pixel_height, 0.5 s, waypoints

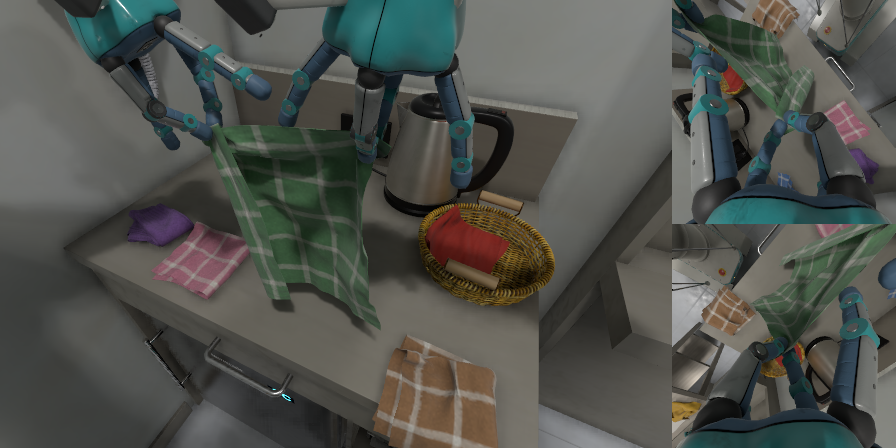R 28 124 239, -8 98 19, 40 -14 91, 0, tips 0 -4 124, 76 0 122, 0 4 127, -75 0 122. L -126 132 300, 49 87 -8, -39 14 -91, 0, tips 0 9 124, 85 0 117, 0 -4 123, -76 0 122. Base. Head 13 41. Camera 533, 0 66 75, 100 0 0

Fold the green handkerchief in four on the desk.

R369144409500500500500t500521487i500500500m500466477r500500500 L206122401500500500501t500491494i500500500m500513492r500500500 B500500500 E501500
